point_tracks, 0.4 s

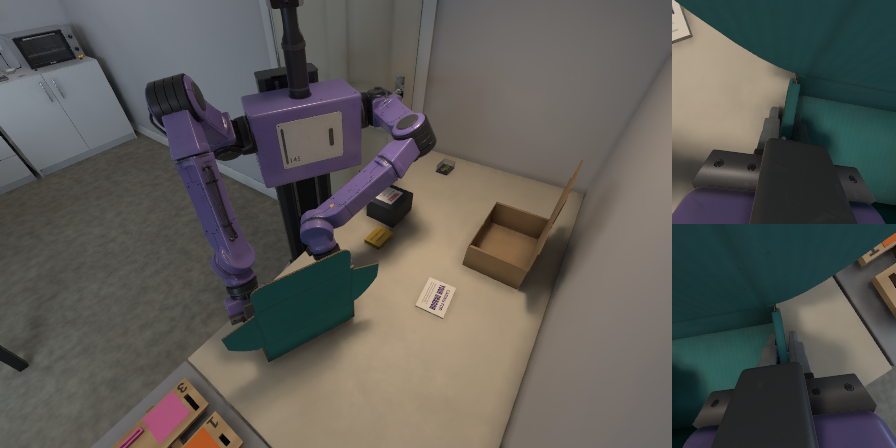R -176 273 735, 23 95 22, -88 30 -37, 16. L 24 196 820, 33 89 31, -86 42 -28, 16. Base. Camera 725, -6 -73 -68
0: (244.5, 293.6, 0.709)
1: (267.2, 336.3, 0.742)
2: (252.3, 343.1, 0.729)
10: (328.5, 258.7, 0.783)
11: (338.0, 301.5, 0.815)
12: (350.0, 294.8, 0.825)
base: (0.000, 0.000, 0.000)

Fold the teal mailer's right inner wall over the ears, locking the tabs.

0: (244.7, 301.2, 0.720)
1: (266.0, 343.4, 0.752)
2: (253.1, 349.3, 0.740)
10: (328.8, 263.2, 0.795)
11: (339.8, 305.3, 0.824)
12: (350.4, 299.2, 0.833)
base: (0.000, 0.000, -0.001)
